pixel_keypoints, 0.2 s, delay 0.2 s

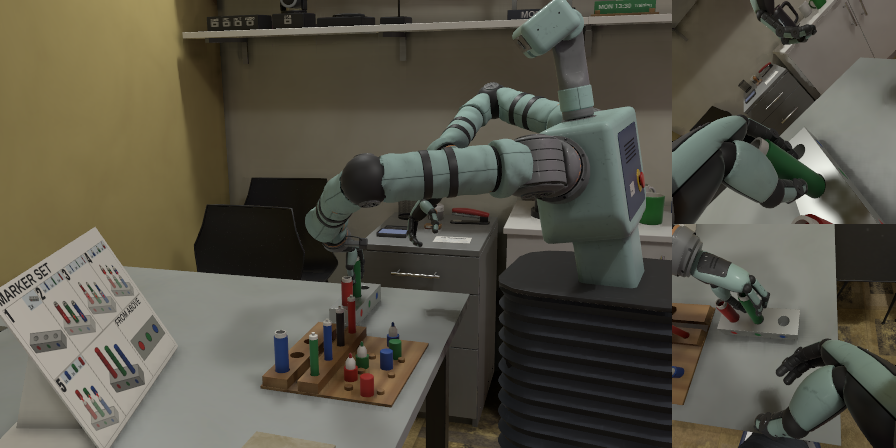R 209 27 1705, 12 80 -59, -62 52 59, 44, tips 13 11 104, 20 68 105, 6 67 105. L 45 122 1697, 12 93 34, -32 36 -88, 19, tips 13 -22 104, 21 -53 106, 5 -54 105. Base. Camera 610, -3 -97 -24

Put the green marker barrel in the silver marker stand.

R579456500597506501580525499t500501501i500500500m500499501 L512523504517598508520592500t501491498i499506498m500504499 B500500500
